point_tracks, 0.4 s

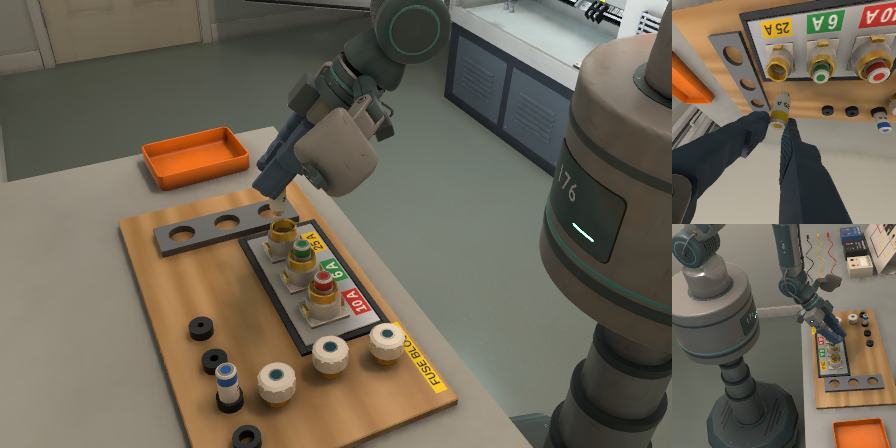R -79 -48 767, -62 65 44, 5 59 -80, 20. Camera 566, 0 -80 -60
0: (330.4, 108.2, 0.714)
1: (268.7, 173.2, 0.783)
2: (267.5, 191.3, 0.751)

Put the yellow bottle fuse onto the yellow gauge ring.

0: (331.4, 116.7, 0.739)
1: (272.3, 177.9, 0.810)
2: (270.1, 194.1, 0.781)
